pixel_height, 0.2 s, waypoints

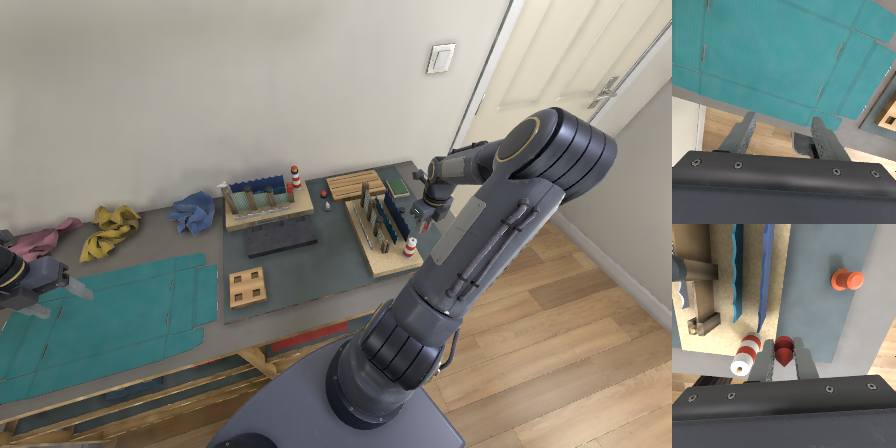R 273 625 492, 1 100 0, 88 -1 47, 23. L -579 530 209, 0 100 0, 86 0 50, 67. Base. Head -36 51. Camera 747, 0 78 63, 100 0 0

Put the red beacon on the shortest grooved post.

R409226136500500501495 L064302217 B500500500
